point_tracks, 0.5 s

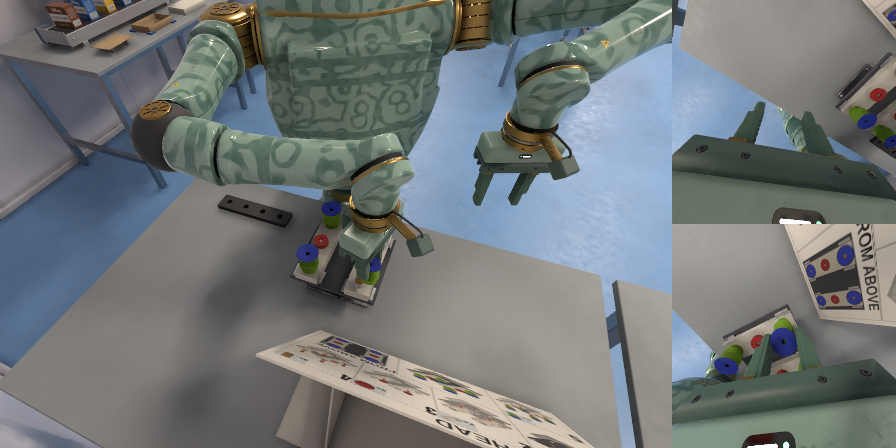R 57 69 580, 3 66 75, -57 63 -53, 31. L 280 -47 595, 2 66 75, -100 1 3, 52. Base. Camera 655, -3 -65 -76
0: (372.2, 216.1, 0.490)
1: (376.0, 253.3, 0.593)
2: (360.2, 274.2, 0.566)
10: (522.3, 138.0, 0.505)
11: (474.6, 196.2, 0.596)
12: (516.4, 195.9, 0.594)
base: (0.000, 0.000, 0.000)

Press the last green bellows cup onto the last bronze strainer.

0: (361.3, 216.7, 0.505)
1: (366.5, 253.4, 0.608)
2: (351.4, 272.7, 0.582)
